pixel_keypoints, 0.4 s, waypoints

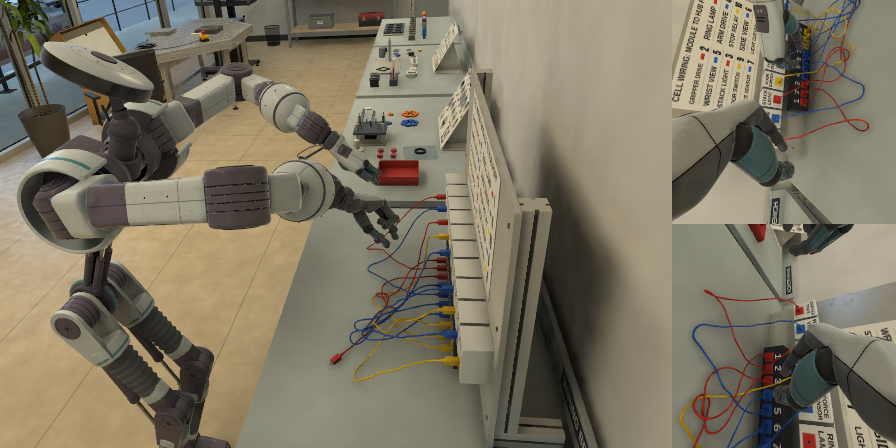R 150 38 1504, 57 82 6, 63 -49 61, 9, tips 21 37 153, 23 79 155, 9 55 92. L 113 -144 1720, 59 45 67, -59 -32 74, 9, tips 21 -37 153, 23 -79 155, 9 -54 93. Base. Camera 1830, -6 -86 -50

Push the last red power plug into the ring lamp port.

R523492481533558469545551464t500499500i500500500m500500500 L513402500530430502538435498t499500500i500499501m500500499 B500500500
